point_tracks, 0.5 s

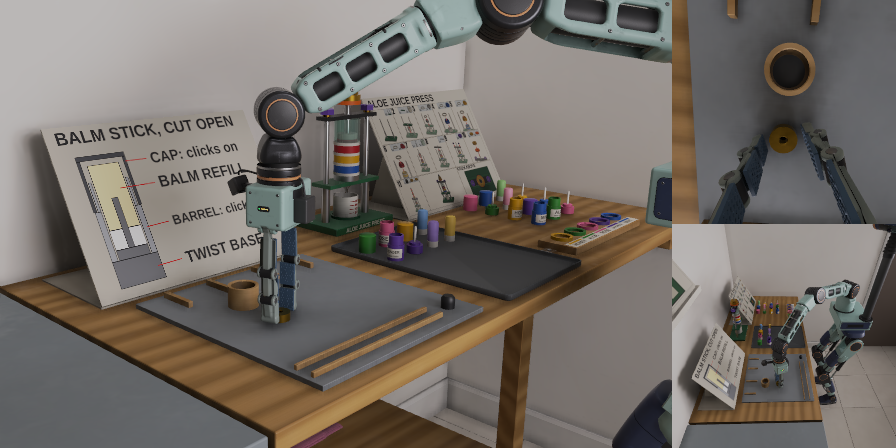R -84 115 1131, -2 97 26, 38 -23 90, 46. Base. Camera 441, 1 -97 -26
0: (278.1, 222.5, 1.100)
1: (268.0, 308.0, 1.102)
2: (288.0, 293.6, 1.161)
base: (0.000, 0.000, 0.000)

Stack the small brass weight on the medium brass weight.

0: (278.3, 225.1, 1.101)
1: (271.0, 308.1, 1.112)
2: (284.9, 298.0, 1.153)
